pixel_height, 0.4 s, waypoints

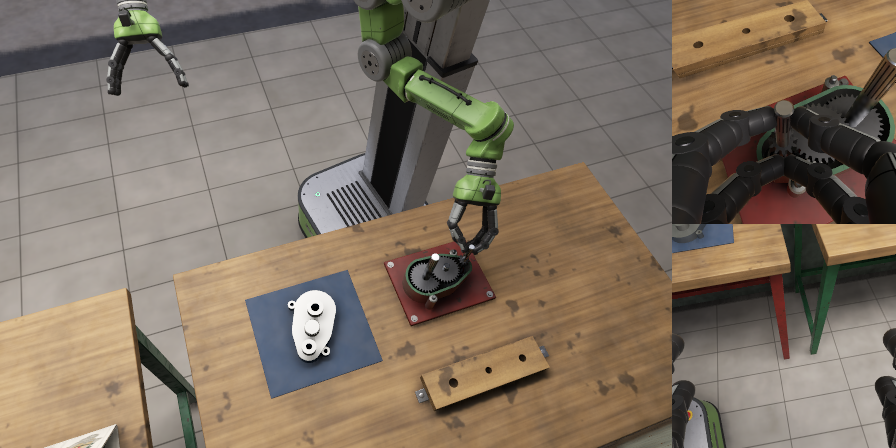R -375 784 810, 16 67 -72, -98 4 -18, 126, tips 18 -74 147, 18 74 147, -18 74 147, -18 -74 147. L 322 900 489, -9 65 -76, -99 0 12, 6, tips 19 10 146, 18 -12 146, -18 -5 145, -18 6 145. Base. Camera 1019, 4 86 51, 100 -5 0

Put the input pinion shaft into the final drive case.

R148084235 L468245116500507501494t500483491i500525487m500521488r500479488 B500500499
